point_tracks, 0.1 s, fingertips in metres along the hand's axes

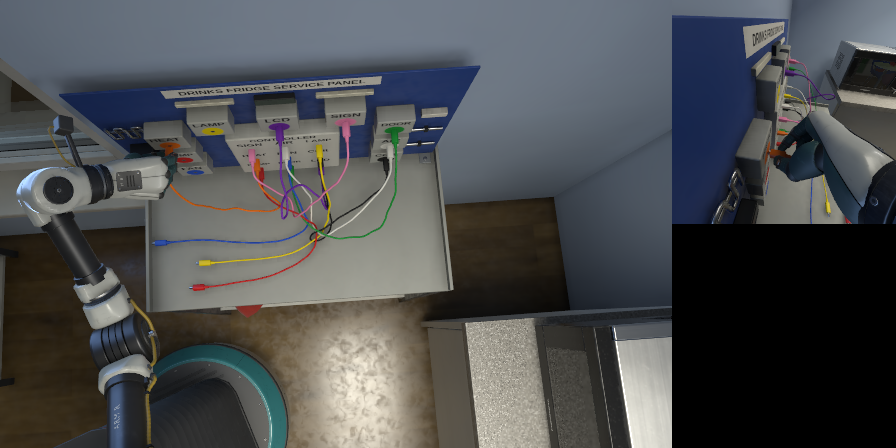R -319 -127 1022, 14 -35 92, 99 8 -12, 0, tips 15 36 124, 16 57 126, 7 45 63, -11 43 56, -22 41 51. Base. Camera 1270, 0 -18 -98
0: (134.9, 172.9, 0.911)
1: (160.3, 155.4, 1.023)
2: (170.4, 156.1, 1.021)
3 thumb: (0.015, 0.036, 0.124)
4 index: (0.016, 0.057, 0.126)
5 middle: (0.007, 0.045, 0.063)
6 ring: (-0.011, 0.043, 0.056)
7 little: (-0.022, 0.041, 0.051)
base: (0.000, 0.000, 0.000)

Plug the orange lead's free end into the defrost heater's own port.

0: (131.7, 168.9, 0.915)
1: (159.9, 151.4, 1.026)
2: (169.8, 152.6, 1.024)
3 thumb: (0.021, 0.069, 0.108)
4 index: (0.023, 0.023, 0.107)
7 little: (-0.021, 0.041, 0.051)
